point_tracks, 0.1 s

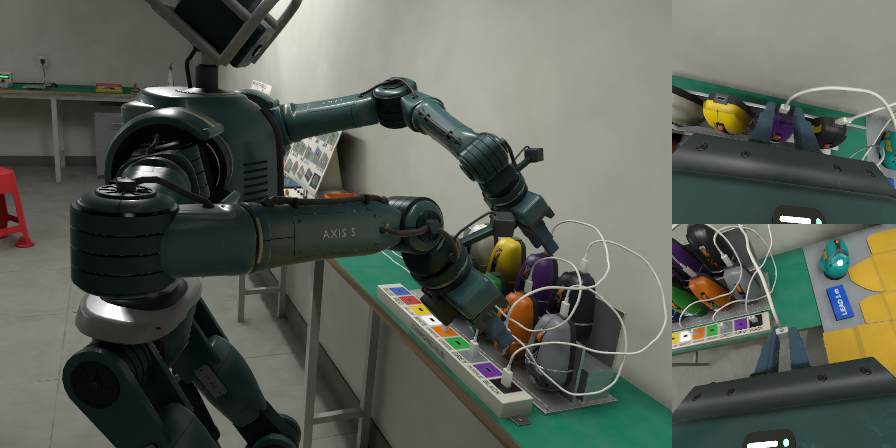R 204 138 759, 60 66 46, 36 30 -89, 15. L 360 33 1039, 61 65 45, 35 29 -89, 26. Base. Camera 1307, 7 -96 -28
0: (447.7, 273.0, 0.704)
1: (488.1, 325.7, 0.774)
2: (504.4, 338.3, 0.743)
10: (509.4, 195.6, 0.985)
11: (551.5, 246.5, 1.019)
12: (534.2, 238.1, 1.060)
base: (0.000, 0.000, 0.000)

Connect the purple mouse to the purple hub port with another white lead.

0: (447.7, 273.0, 0.704)
1: (491.4, 328.4, 0.768)
2: (500.8, 335.6, 0.750)
10: (507.7, 194.2, 0.984)
11: (549.9, 245.2, 1.017)
12: (532.7, 236.8, 1.058)
